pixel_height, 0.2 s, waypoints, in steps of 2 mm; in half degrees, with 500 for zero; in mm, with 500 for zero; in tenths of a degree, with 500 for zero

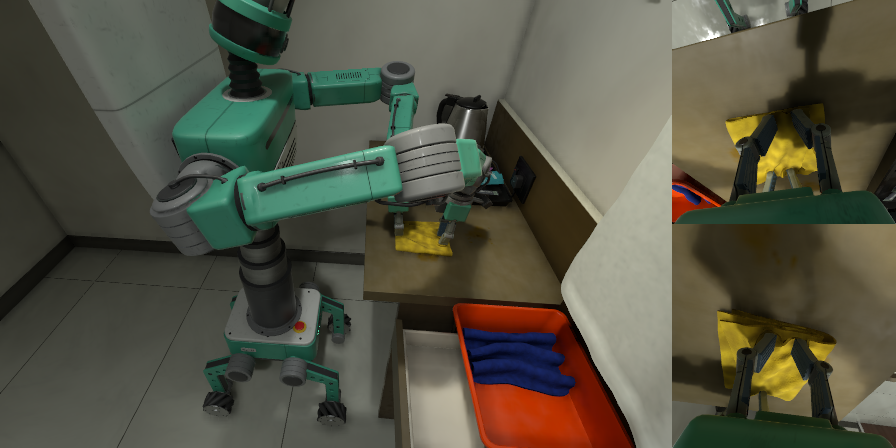R 287 606 669, -9 100 1, -9 0 -100, 22. L 173 608 709, 14 99 -1, 9 0 100, 21. Base. Camera 1400, 0 64 77, 100 1 0

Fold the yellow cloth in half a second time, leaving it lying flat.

R442236396501499500500 L397227395499500500500 B501500500
